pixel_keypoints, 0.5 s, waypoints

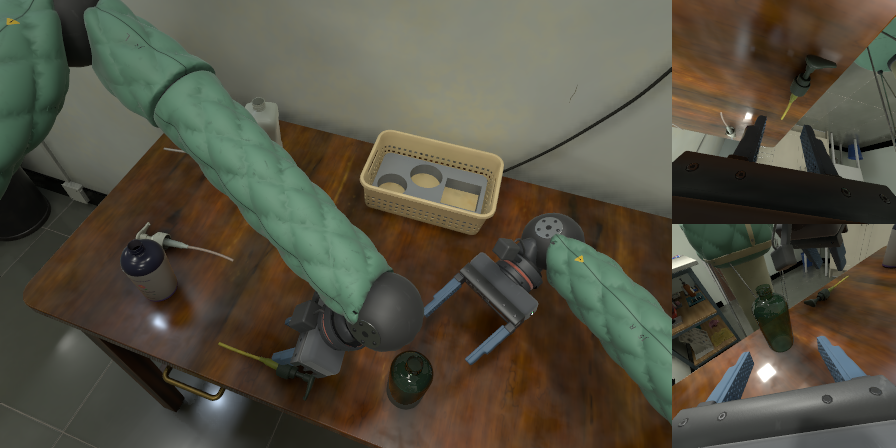R 175 165 682, -75 66 -1, -58 -65 49, 84. L -70 170 655, -59 35 73, -27 77 -58, 46. Base. Camera 722, 0 -61 -79

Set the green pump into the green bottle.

R675611499638727487592644490 L508682498449725501466663500 B500500499
